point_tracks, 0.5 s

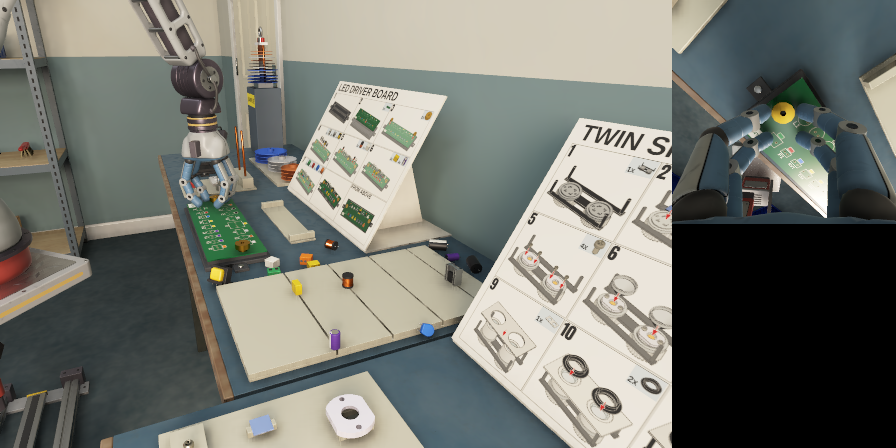R -273 -56 969, 1 93 37, 98 7 -19, 28, tips 19 -22 147, 18 22 147, -18 22 147, -18 -22 147. Base. Camera 339, 0 -93 -37
0: (204.1, 143.0, 0.924)
1: (200.6, 196.8, 0.974)
2: (220.7, 198.0, 0.965)
3: (0.019, -0.022, 0.147)
4: (0.018, 0.022, 0.147)
5: (-0.018, 0.022, 0.147)
6: (-0.018, -0.022, 0.147)
base: (0.000, 0.000, 0.000)

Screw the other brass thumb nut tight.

0: (213.7, 142.2, 0.930)
1: (210.7, 199.0, 0.958)
2: (228.0, 193.6, 0.992)
5: (-0.018, 0.021, 0.147)
6: (-0.018, -0.021, 0.147)
